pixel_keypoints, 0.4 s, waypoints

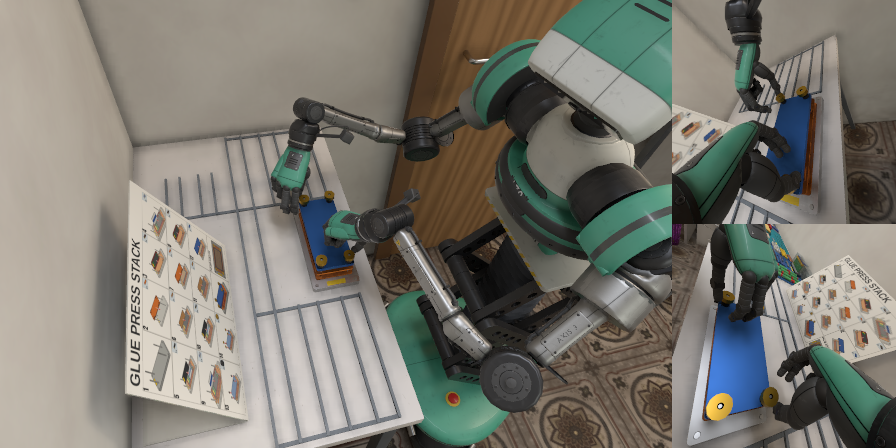R -96 -55 1138, -6 62 78, -35 72 -60, 36, tips 9 22 124, 24 73 125, 6 73 125, -10 40 66, -22 39 60. L 22 47 1063, -7 61 79, 76 55 -36, 32, tips 22 -26 124, 23 -73 125, 6 -73 125, -10 -40 66, -22 -39 60. Base. Camera 948, 6 -62 -78

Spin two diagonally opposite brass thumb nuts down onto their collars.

R468414499472454501462481497t507497500i500500500m500501500r500500501l500500499 L508491488515552487494528491t494512501i500500500m500501500r500500499l501500500 B500501500
